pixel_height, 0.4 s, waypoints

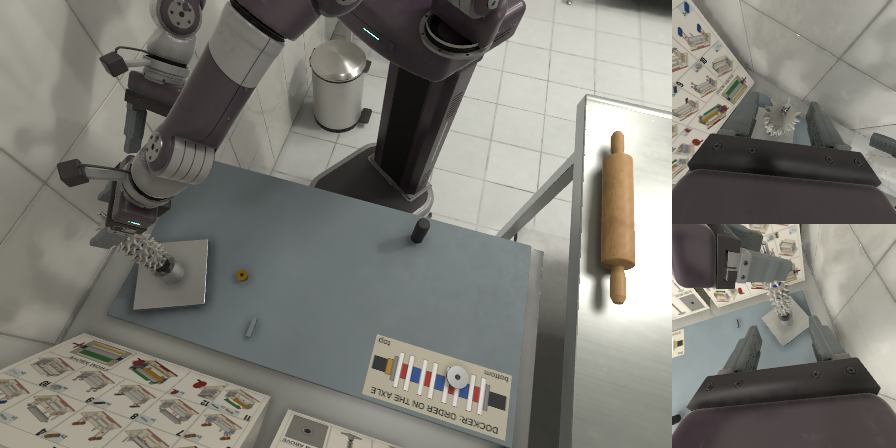R -308 547 387, -31 67 -67, -91 -1 42, 67. L -353 546 264, -74 67 -7, -10 0 99, 67. Base. Camera 849, 1 91 42, 100 -1 0

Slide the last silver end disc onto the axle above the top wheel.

R151153302 L119215309500500500500 B500500500
